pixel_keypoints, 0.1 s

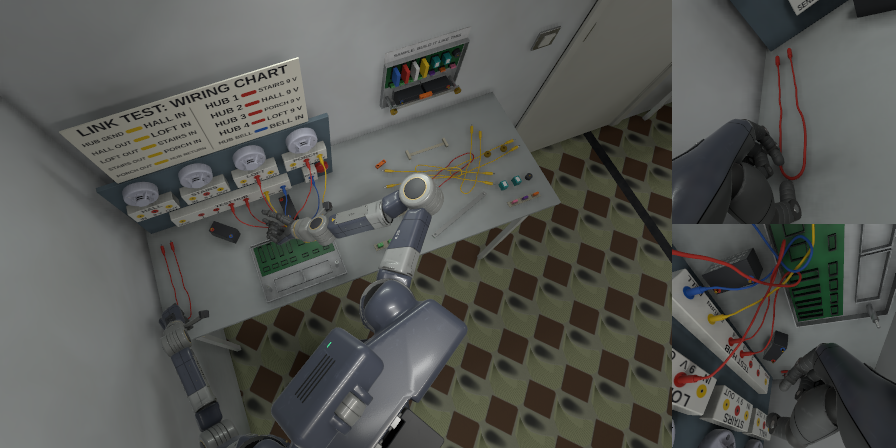R -222 -22 1335, -87 -45 20, -10 56 82, 16, tips 15 25 124, 15 69 125, 6 43 74, -10 40 66, -22 39 59. L -519 327 1448, 3 36 93, 64 71 -29, 10, tips 18 -29 106, 18 -65 107, 6 -43 74, -10 -41 66, -21 -39 60. Base. Camera 1474, -3 -36 -93

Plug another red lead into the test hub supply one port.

R462514500430484503430492497t500499500i500500500m500500500r500500499l500500500 L338632513353644513350637511t500501500i500500500m500500500r500500500l500500500 B500500500
